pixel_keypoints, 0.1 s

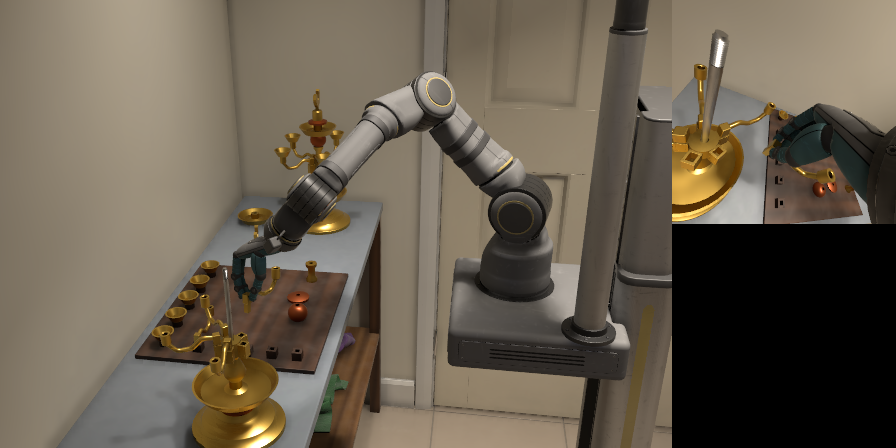R -148 118 1304, -9 96 27, -80 -23 55, 6, tips 13 31 105, 18 50 106, 4 48 106. Base. Camera 857, -2 -91 -42

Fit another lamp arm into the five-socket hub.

R417507456417614460409607459t502519492i498487495m500493497 B500500500
